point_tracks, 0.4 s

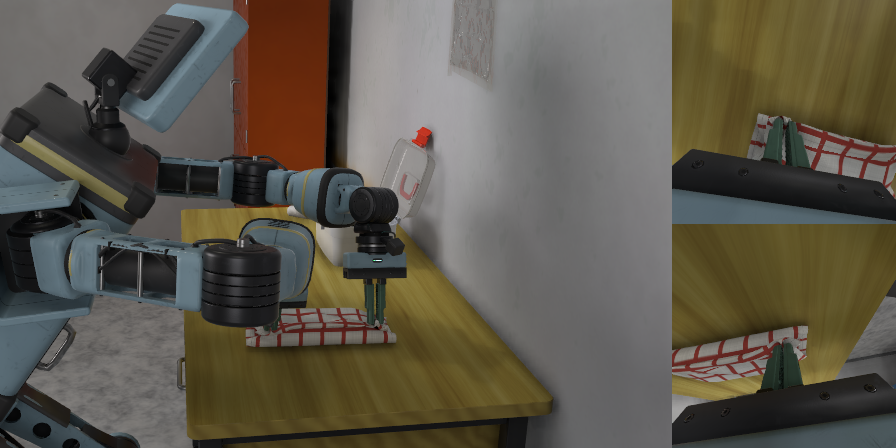R -118 178 1465, -12 66 74, -98 3 -18, 2. L 73 174 1507, 1 100 -1, -98 1 -18, 6. Base. Camera 653, 3 -96 -29
0: (273.6, 281.3, 1.376)
1: (275.7, 321.3, 1.467)
2: (263.3, 321.9, 1.463)
10: (373.4, 251.8, 1.508)
11: (367.4, 316.7, 1.504)
12: (381.2, 316.3, 1.509)
base: (0.000, 0.000, 0.000)

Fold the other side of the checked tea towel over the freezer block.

0: (273.8, 281.5, 1.375)
1: (286.3, 321.0, 1.469)
2: (252.9, 322.5, 1.459)
10: (373.5, 251.7, 1.508)
11: (358.5, 316.8, 1.501)
12: (390.1, 315.8, 1.512)
